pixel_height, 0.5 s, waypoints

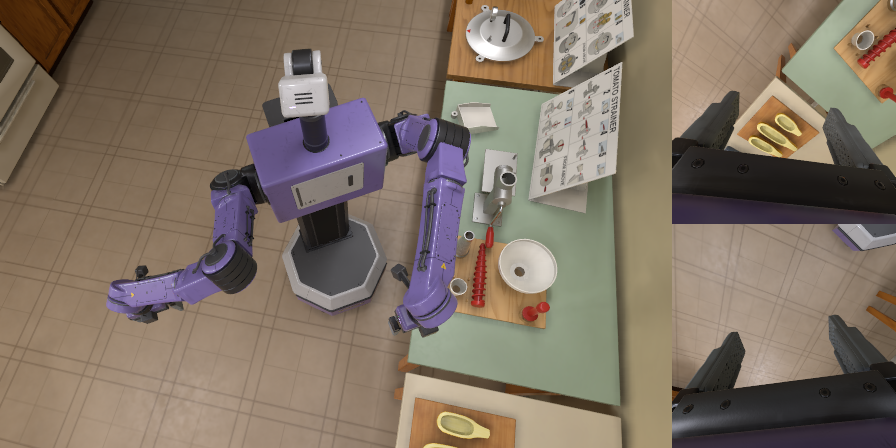R -567 1211 227, 0 100 0, 94 0 33, 94. L 129 963 156, 0 100 0, 94 0 33, 94. Base. Camera 1378, -5 93 38, 100 5 0

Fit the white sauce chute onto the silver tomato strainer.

R161310168500500500500 L415317417500500500500 B500500661
